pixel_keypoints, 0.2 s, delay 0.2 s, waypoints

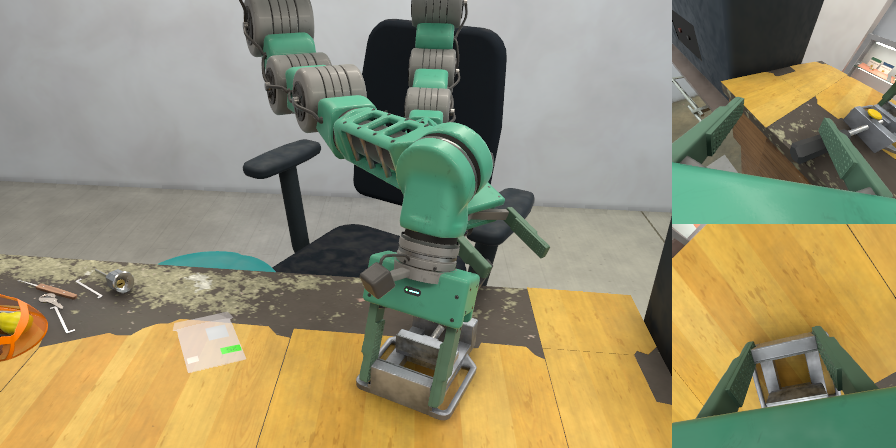R 72 179 693, -17 97 16, -87 -22 45, 72. L 252 47 899, 48 64 -60, -86 22 -46, 103. Base. Camera 496, 0 -89 -45

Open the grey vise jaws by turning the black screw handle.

R585589505598763509532724503 L651486485671585484736550486 B500500500
